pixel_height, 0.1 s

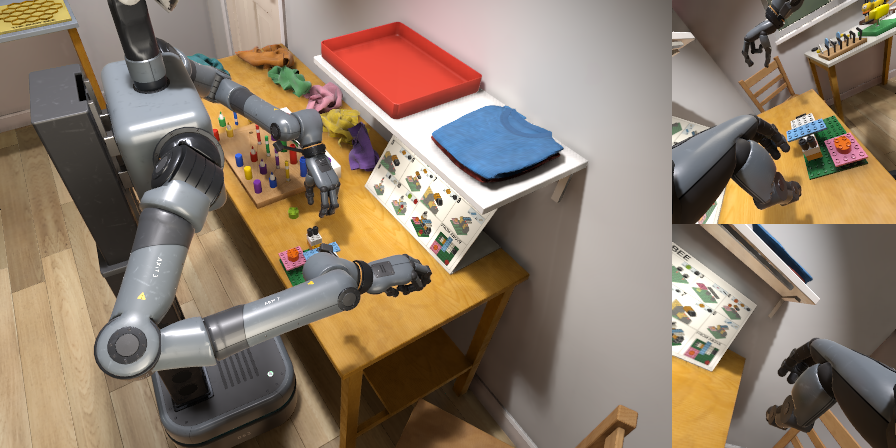R 156 828 614, 45 88 15, 85 -47 23, 44, tips 17 16 124, 26 77 125, 6 77 125, -13 40 67. L -45 910 939, -12 98 -15, -63 4 78, 44, tips 17 -17 123, 26 -77 124, 6 -77 124, -13 -40 66. Base. Camera 1045, 0 72 69, 100 -1 0

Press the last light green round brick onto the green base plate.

R406284217500500500501t500500500i500500500r500500499 L311197121505511495499t500500500i500500500m500499500r500500501 B500500500
